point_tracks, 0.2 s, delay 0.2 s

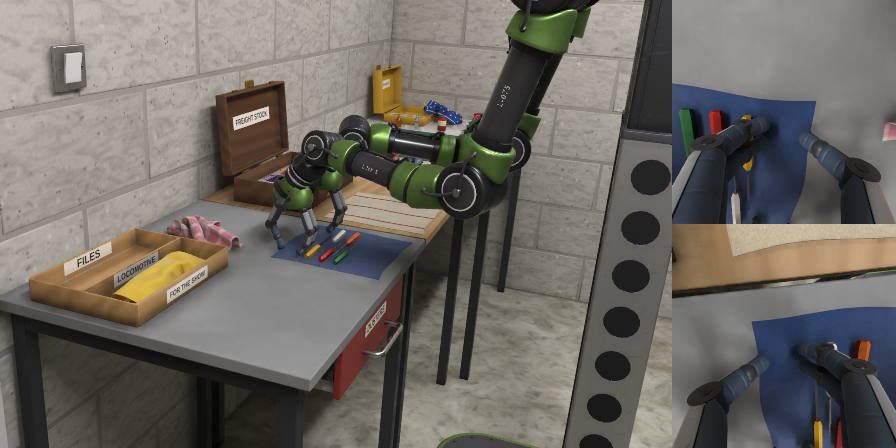R -34 -3 1707, -4 95 32, 93 16 -34, 31, tips 0 -25 146, 12 23 147, -12 24 147. L -98 45 1560, -4 95 32, -93 -15 32, 31, tips 0 25 146, 12 -24 147, -12 -24 147. Base. Camera 1381, 5 -94 -33
0: (322.8, 173.9, 1.668)
1: (311.3, 220.3, 1.716)
2: (330.8, 223.6, 1.698)
3: (0.000, -0.025, 0.146)
4: (0.012, 0.023, 0.147)
5: (-0.012, 0.024, 0.147)
10: (291.6, 191.2, 1.522)
11: (280.0, 241.5, 1.569)
12: (301.2, 245.2, 1.552)
13: (0.000, 0.025, 0.146)
14: (0.012, -0.024, 0.147)
15: (-0.012, -0.024, 0.147)
base: (0.000, 0.000, 0.000)

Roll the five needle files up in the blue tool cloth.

0: (322.8, 175.4, 1.670)
1: (311.3, 221.7, 1.717)
2: (330.7, 225.0, 1.700)
4: (0.012, 0.024, 0.147)
10: (291.4, 192.9, 1.522)
11: (279.8, 243.1, 1.569)
12: (301.0, 246.8, 1.553)
